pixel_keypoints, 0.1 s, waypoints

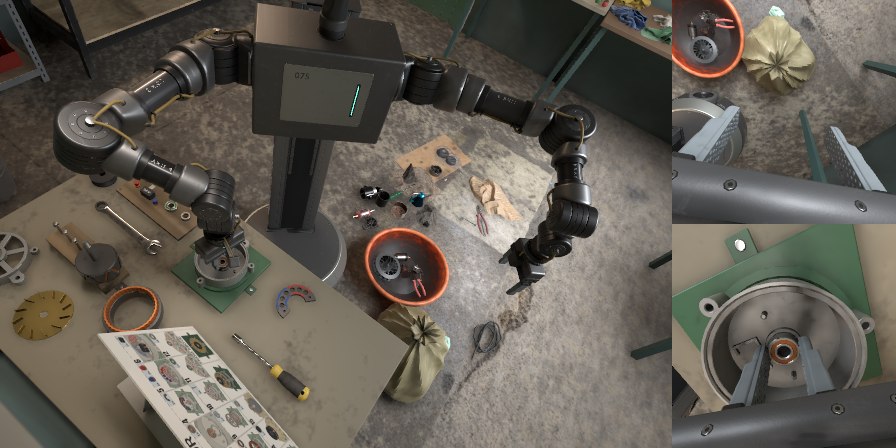R -297 96 1013, -18 56 81, -70 50 -51, 31. L 495 150 1118, -19 55 81, -2 82 -57, 88. Base. Camera 973, 18 -55 -81

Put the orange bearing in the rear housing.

R384519505389551497383558512 L694545500673600503665553498 B500500500
